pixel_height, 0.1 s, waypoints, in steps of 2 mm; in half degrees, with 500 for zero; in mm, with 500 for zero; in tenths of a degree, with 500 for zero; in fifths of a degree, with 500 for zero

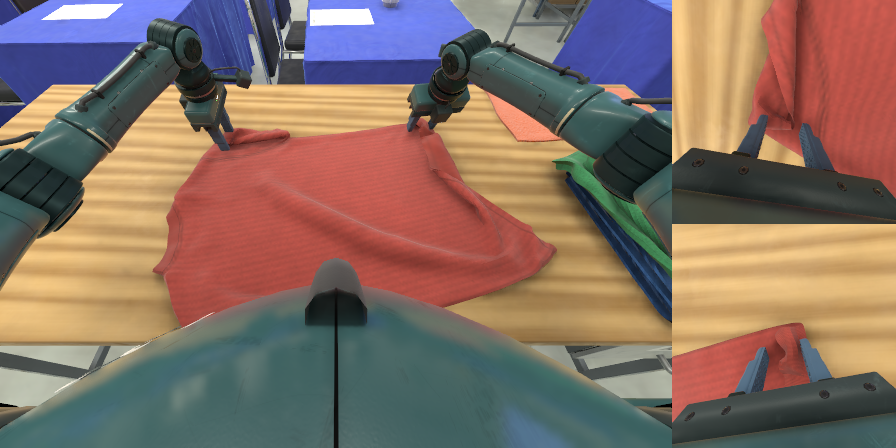R 209 391 584, -5 91 42, 99 -2 15, 45. L -256 386 532, 1 98 20, 0 20 -98, 45. Base. Head 0 54. Camera 1216, 0 81 59, 100 0 0

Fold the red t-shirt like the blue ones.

R420125410500499500497 L225137413500500500500 B500500500 E504499
